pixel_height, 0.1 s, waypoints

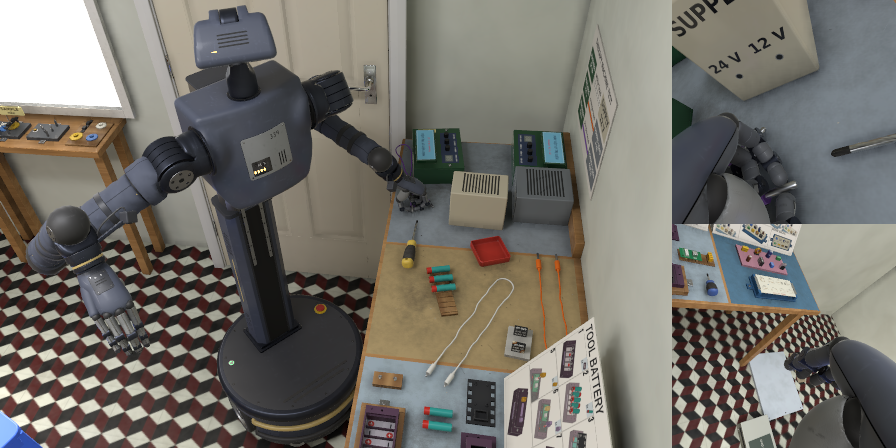R -464 927 738, 0 100 0, 59 0 -81, 96, tips 15 -12 123, 21 106 124, 4 106 125, -13 107 122, -28 104 102. L 145 1314 1440, -5 100 -6, -99 -5 -10, 1, tips 17 -34 107, 19 -57 108, 6 -43 74, -10 -40 66, -21 -39 59. Base. Camera 1311, -5 68 73, 100 7 0

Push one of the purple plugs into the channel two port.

R129323384 L409211000500500500499t500499500i500504500m500500500r500500500l500500500 B500500500
